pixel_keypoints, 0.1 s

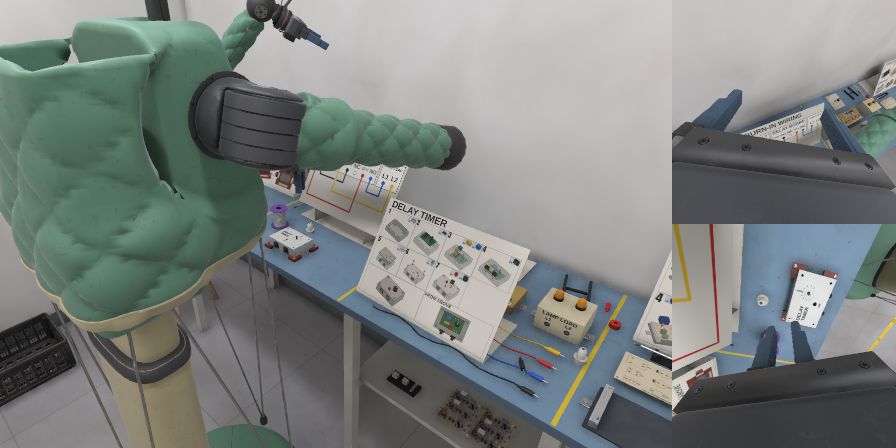R -122 -123 1512, 1 87 50, -30 48 -83, 21. L -50 -586 1422, 83 31 46, 23 55 -80, 110. Base. Camera 840, -1 -87 -49

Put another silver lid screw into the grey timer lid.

R468374481472422481467429481 L451197500488233500480220500 B500500500
